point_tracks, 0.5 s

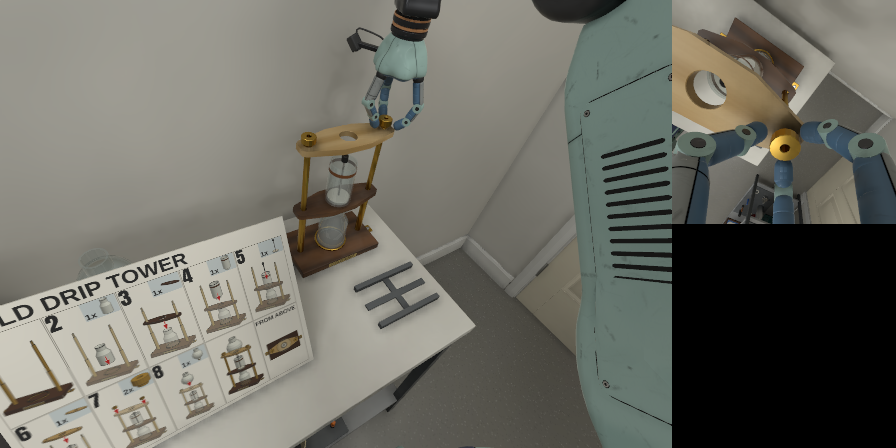R 97 -207 645, -13 68 72, 82 -34 47, 35, tips 0 -26 146, 22 13 146, -23 13 146. Base. Camera 657, 13 -68 -72
0: (401.8, 52.6, 0.559)
1: (374.0, 119.9, 0.632)
2: (395.1, 114.6, 0.658)
3: (0.000, -0.026, 0.146)
4: (0.022, 0.013, 0.146)
5: (-0.023, 0.013, 0.146)
base: (0.000, 0.000, 0.000)

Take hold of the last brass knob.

0: (402.2, 52.8, 0.559)
1: (389.5, 124.9, 0.628)
2: (380.7, 110.1, 0.663)
3: (0.000, -0.025, 0.146)
5: (-0.023, 0.013, 0.147)
